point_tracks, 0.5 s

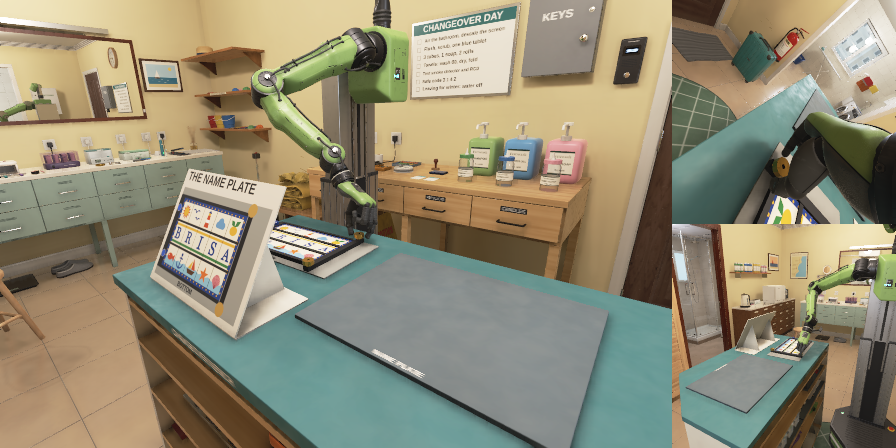R 65 23 968, -11 99 10, 84 14 -52, 21, tips 16 21 124, 15 73 126, 7 43 74, -10 40 66. Base. Camera 367, -3 -95 -32
0: (363.4, 187.8, 0.956)
1: (351.9, 230.1, 0.979)
2: (365.1, 232.4, 0.957)
3: (0.016, 0.021, 0.124)
4: (0.015, 0.073, 0.126)
5: (0.007, 0.043, 0.074)
6: (-0.010, 0.040, 0.066)
base: (0.000, 0.000, 0.000)

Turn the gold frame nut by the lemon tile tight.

0: (363.2, 187.9, 0.957)
1: (355.2, 230.7, 0.974)
2: (361.5, 231.8, 0.964)
3: (0.015, 0.032, 0.123)
4: (0.016, 0.058, 0.124)
5: (0.006, 0.043, 0.073)
6: (-0.010, 0.040, 0.065)
